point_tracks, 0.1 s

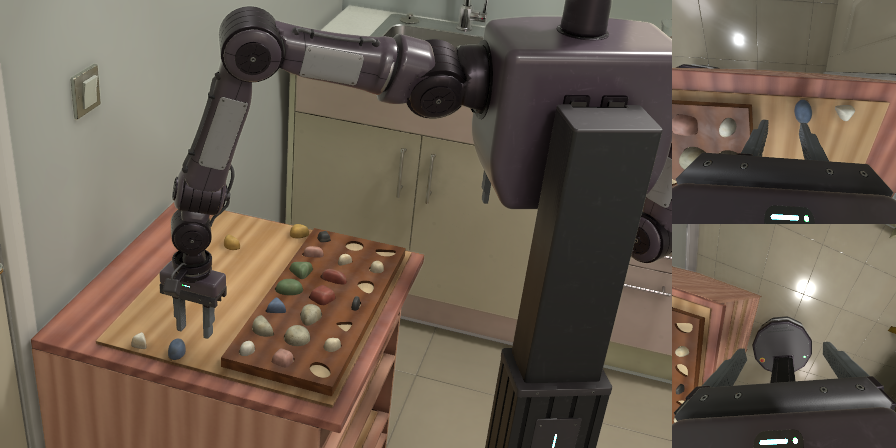R 377 -58 1975, -5 86 51, 99 -1 11, 110. L -260 189 1704, -5 86 51, -94 -22 28, 44. Base. Camera 1915, 5 -86 -51
0: (520.9, 144.7, 1.915)
1: (482.5, 195.8, 1.968)
2: (542.0, 195.6, 1.982)
10: (191.7, 271.4, 1.643)
11: (178.1, 321.6, 1.713)
12: (209.3, 330.2, 1.696)
base: (0.000, 0.000, 0.000)

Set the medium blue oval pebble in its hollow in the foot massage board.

0: (521.2, 144.7, 1.915)
1: (482.7, 195.8, 1.968)
2: (542.2, 195.7, 1.983)
10: (175.3, 272.4, 1.647)
11: (161.6, 323.6, 1.714)
12: (194.4, 329.8, 1.702)
